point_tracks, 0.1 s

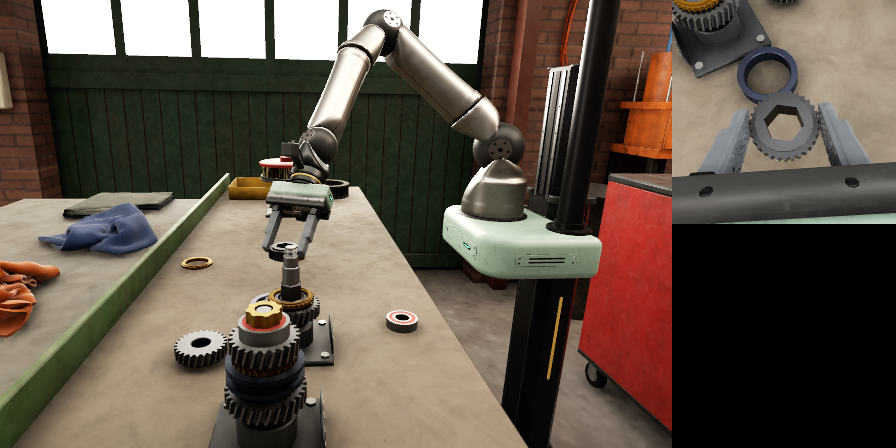R -88 38 775, -24 85 -47, -95 -10 30, 54. Base. Camera 328, 2 -96 -27
0: (302.9, 188.7, 0.831)
1: (303.9, 247.7, 0.763)
2: (264.6, 242.8, 0.786)
base: (0.000, 0.000, 0.000)

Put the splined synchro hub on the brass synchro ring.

0: (304.2, 175.8, 0.780)
1: (303.8, 237.4, 0.714)
2: (267.0, 233.3, 0.732)
